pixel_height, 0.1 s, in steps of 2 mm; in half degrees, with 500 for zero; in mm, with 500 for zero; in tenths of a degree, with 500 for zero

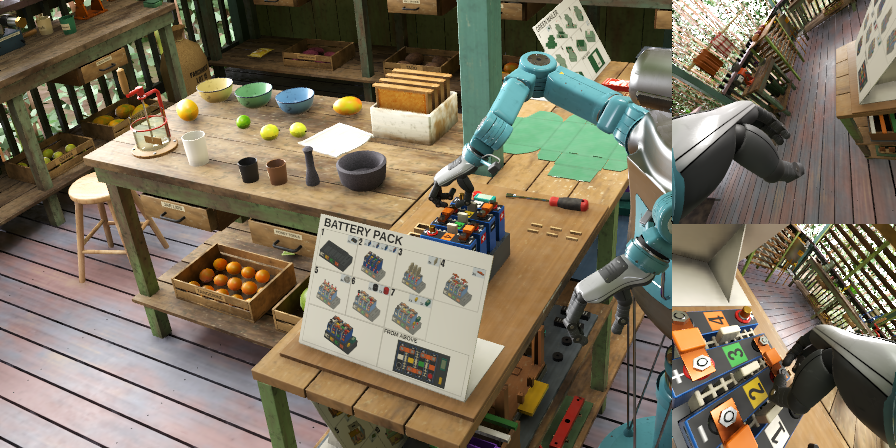R 160 1007 1700, 0 100 1, -99 0 16, 6, tips 17 31 107, 18 63 108, 7 43 74. L 312 841 996, 0 100 0, 99 0 13, 43, tips 15 -18 125, 21 -76 126, 5 -76 126. Base. Camera 2036, -6 51 86, 99 12 0

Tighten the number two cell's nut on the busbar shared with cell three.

R451207515500500500501t499500499i500500500m500500500 L598329598500500500499t500500500i500500500 B500500500
